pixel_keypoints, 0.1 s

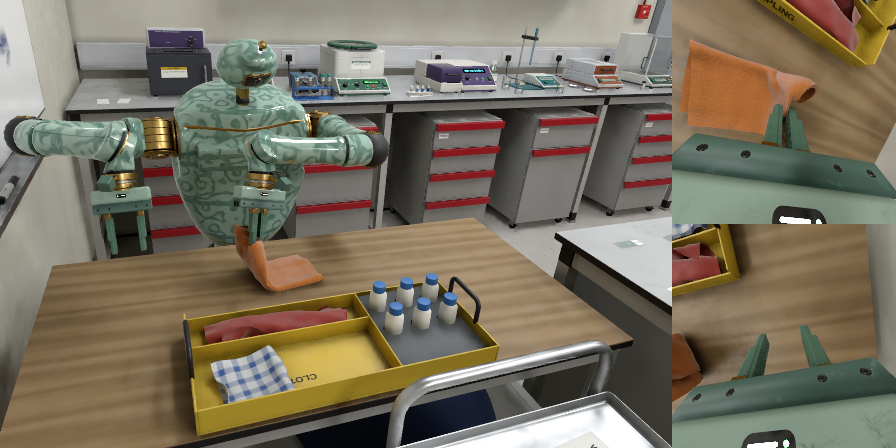R -432 47 1034, 9 99 11, -94 12 -33, 45. L -185 37 1147, -9 100 5, -84 -5 -55, 7. Base. Camera 1462, 5 -90 -44

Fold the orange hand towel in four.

R286447500 L428444503418521504426521501 B500500500
